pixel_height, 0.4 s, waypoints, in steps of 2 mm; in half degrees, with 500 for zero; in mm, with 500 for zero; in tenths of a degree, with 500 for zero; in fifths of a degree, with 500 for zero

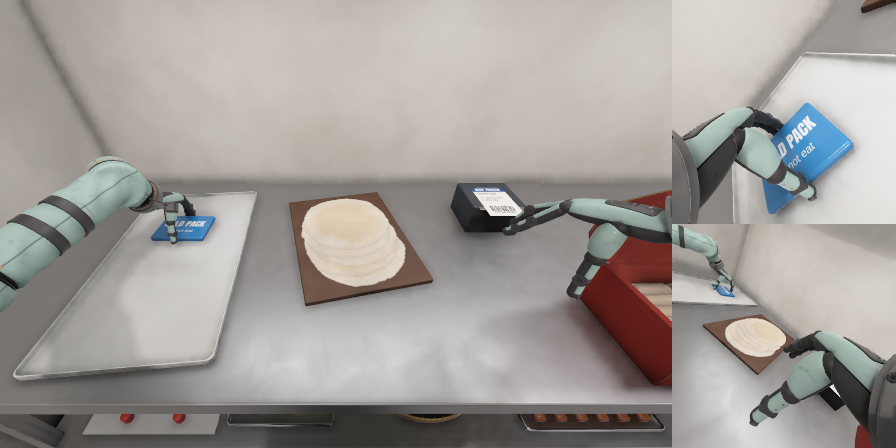R 262 250 250, -37 93 5, -38 -20 90, 81, tips 13 -10 103, 18 89 104, 3 90 106. L -363 406 511, -1 100 2, -1 2 -100, 80, tips 12 9 104, 18 -83 105, 3 -84 105. Base. Head 0 24. Camera 1282, 0 62 79, 100 0 0

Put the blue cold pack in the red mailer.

R540256516500500500499t500500500i500501499m500500500 L178214456500500500485t502453499i499532498m500513500 B500500500
